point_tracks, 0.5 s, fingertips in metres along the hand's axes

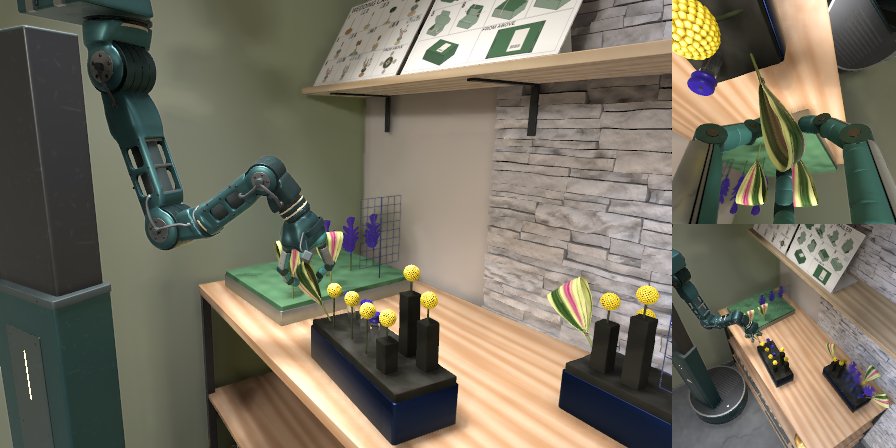R -65 111 999, 1 83 56, -93 -20 31, 33, tips 0 -24 151, 23 13 151, -20 12 150. Base. Camera 489, 1 -98 -21
0: (301.9, 228.8, 0.932)
1: (316.0, 276.9, 0.991)
2: (294.1, 271.3, 1.007)
3 thumb: (0.000, -0.024, 0.151)
4 index: (0.023, 0.013, 0.151)
5 middle: (-0.020, 0.012, 0.150)
base: (0.000, 0.000, 0.000)

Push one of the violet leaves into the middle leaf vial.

0: (300.8, 205.8, 0.903)
1: (321.1, 258.0, 0.958)
2: (287.6, 250.1, 0.983)
3 thumb: (0.000, -0.038, 0.152)
4 index: (0.032, 0.019, 0.152)
5 middle: (-0.032, 0.018, 0.152)
